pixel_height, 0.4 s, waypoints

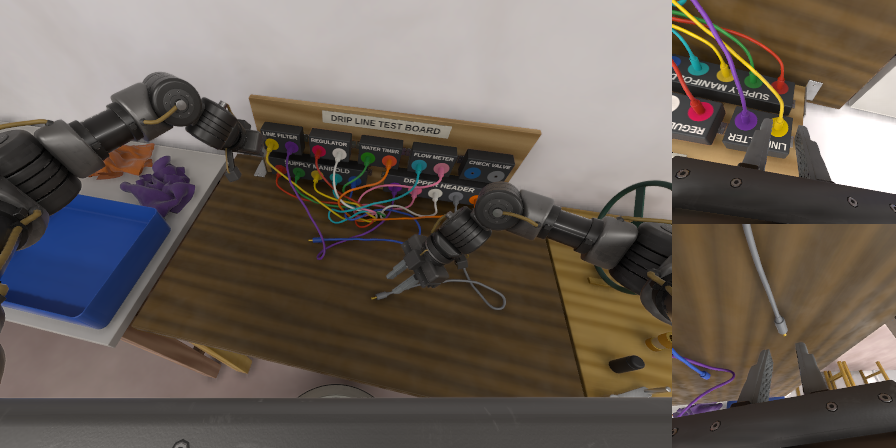R 144 647 292, -55 82 -16, 28 -1 -96, 29. L -212 504 597, 12 80 58, -98 0 21, 28. Base. Head 0 54. Camera 722, 0 81 58, 100 0 0

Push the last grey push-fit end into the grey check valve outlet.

R384292016500498501500 L254150219 B500500500
